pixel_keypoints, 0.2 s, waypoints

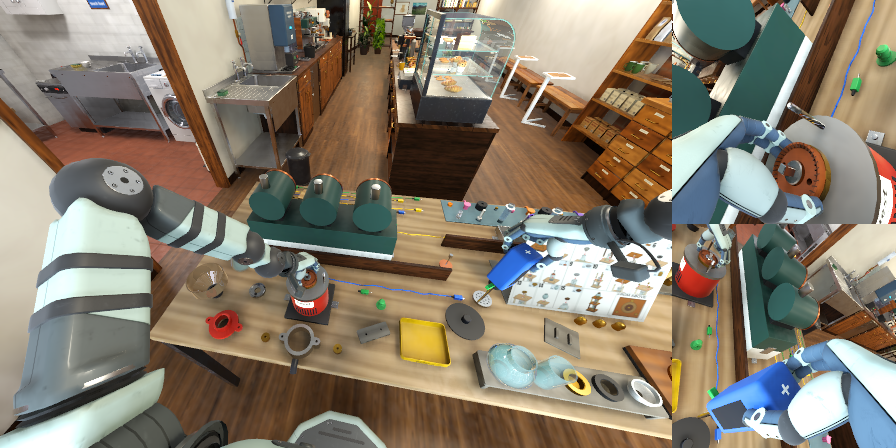R 368 62 451, 1 70 71, -58 -58 58, 35, tips 20 12 104, 19 61 105, 5 58 104, -8 32 49. L -87 161 693, -1 71 70, -57 57 -59, 52, tips 13 -6 105, 20 -70 105, 5 -71 105, -8 -34 49. Base. Head 10 45. Camera 1565, 0 -71 -71

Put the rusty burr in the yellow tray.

R726477496694555507673535488t499531491i499483495m500487495r500500500 L466537486464584493476564482t500484499i499508499m500509498r500500499 B500500500
